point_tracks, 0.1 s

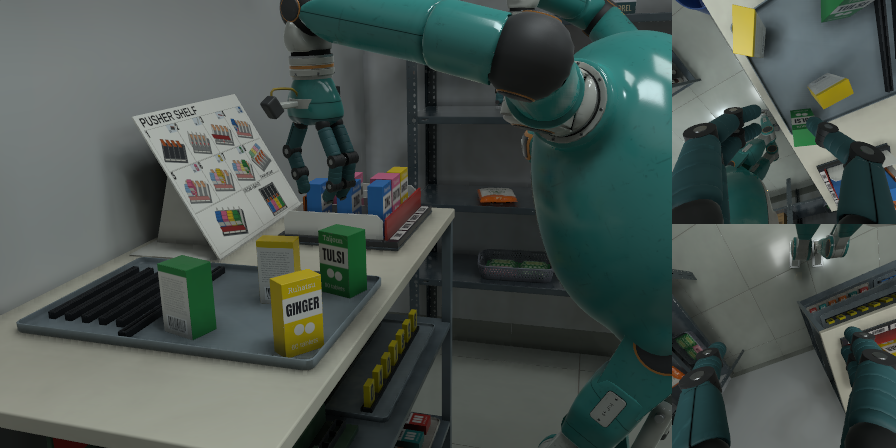R 405 -287 1546, 4 96 27, -64 23 -73, 126, tips 0 -75 146, 12 74 147, -12 74 147. L -24 -52 961, 5 96 28, -65 -18 74, 50, tips 0 34 145, 12 -33 147, -12 -33 146. Base. Camera 400, -4 -96 -27
0: (520.2, 36.9, 1.513)
1: (532.8, 89.9, 1.600)
2: (503.2, 96.5, 1.493)
3: (0.000, -0.075, 0.146)
4: (0.012, 0.074, 0.147)
5: (-0.012, 0.074, 0.147)
10: (312.5, 97.1, 0.928)
11: (302.3, 181.9, 0.987)
12: (334.3, 188.9, 0.935)
13: (0.000, 0.034, 0.145)
14: (0.012, -0.033, 0.147)
15: (-0.012, -0.033, 0.146)
base: (0.000, 0.000, 0.000)

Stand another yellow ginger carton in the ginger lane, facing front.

0: (520.0, 37.0, 1.513)
1: (532.6, 90.0, 1.600)
2: (503.0, 96.6, 1.493)
10: (297.6, 121.0, 0.877)
11: (288.0, 209.0, 0.936)
12: (318.2, 218.5, 0.882)
14: (0.012, -0.033, 0.146)
